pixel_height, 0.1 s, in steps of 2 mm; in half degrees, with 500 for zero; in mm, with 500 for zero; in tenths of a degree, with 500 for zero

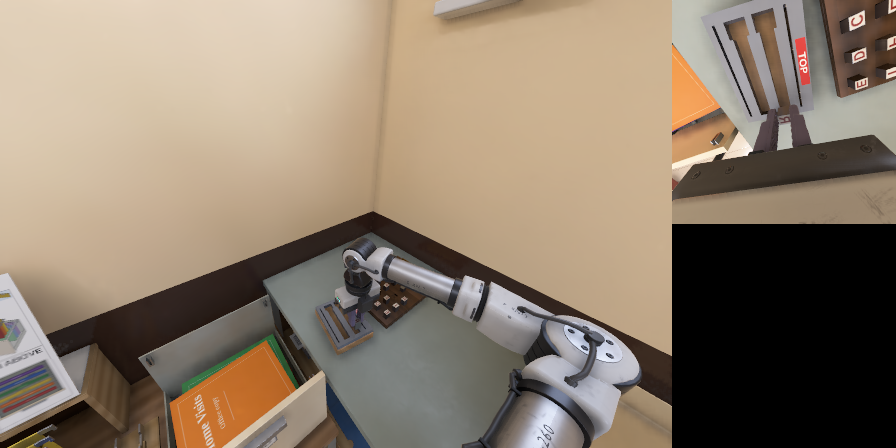R 56 541 417, 0 100 0, 88 0 47, 17. Base. Camera 1424, 0 49 87, 100 0 0

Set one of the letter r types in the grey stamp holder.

R355319438500500500483 B500500500
